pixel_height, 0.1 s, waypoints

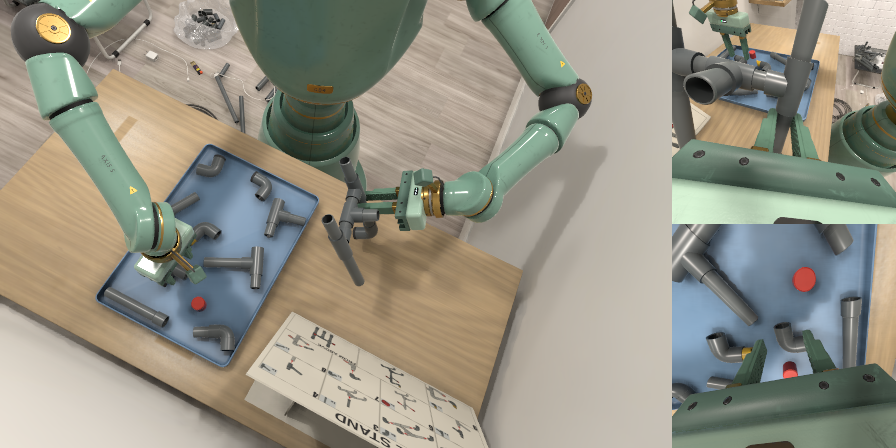R -210 865 237, 1 100 -2, -44 -2 -90, 50. L 153 760 352, -87 48 13, 24 19 95, 20. Base. Camera 921, 12 92 37, 99 -12 0

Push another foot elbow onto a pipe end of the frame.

R181272019501499500500 L364201162499500501480 B500500500
